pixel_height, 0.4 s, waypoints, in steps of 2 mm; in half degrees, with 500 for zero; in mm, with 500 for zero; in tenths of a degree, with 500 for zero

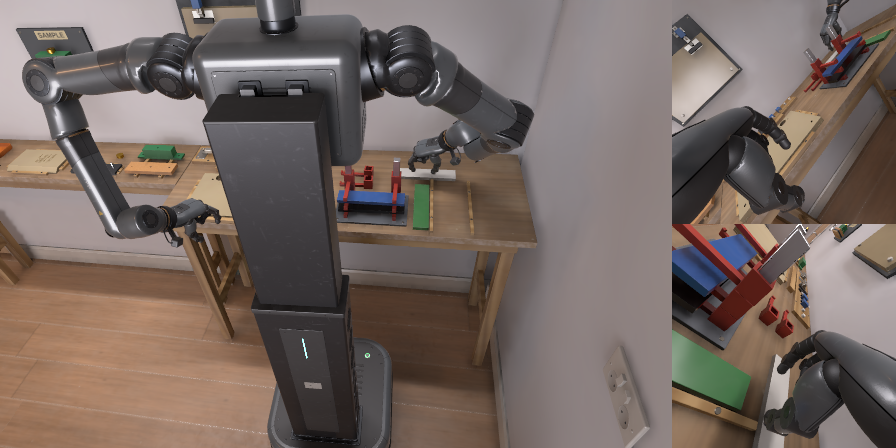R 225 907 1209, 1 97 25, -93 -8 36, 30, tips 17 14 123, 26 78 125, 6 44 75, -13 40 66. L -416 829 891, 11 95 29, -51 30 -81, 32, tips 17 -13 123, 26 -79 125, 6 -44 75, -13 -40 67. Base. Camera 1772, -5 68 73, 100 7 0

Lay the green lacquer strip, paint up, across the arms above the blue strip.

R422169429501501500487t500511500i499490500m500500499r500500500 L206227471t500500500i500500500m500500500r500500499 B500500500
